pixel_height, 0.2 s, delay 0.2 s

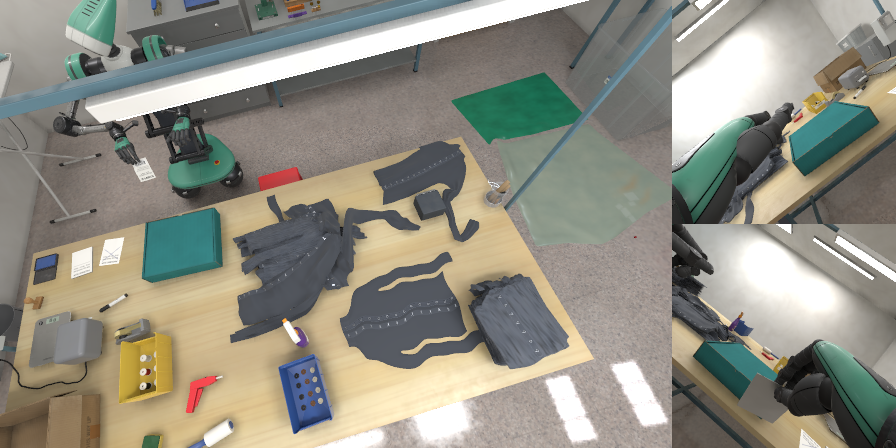R -1122 1223 999, 37 73 -58, 40 -69 -61, 0, tips 14 43 124, 21 53 124, 3 53 124, -12 49 121, -27 52 110. L -884 1212 1072, 4 80 -59, -6 59 80, 0, tips 64 -96 80, 23 -80 105, 5 -84 111, -13 -78 105, -31 -68 91. Base. Camera 1450, -7 90 44, 100 8 0

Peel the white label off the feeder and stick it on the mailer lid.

R137159227500500500500t499511496i499491496m501494497r500501500l500501500 L183145238500500500500t500500500i500500500m500500500r500500500l500500500 B502496500
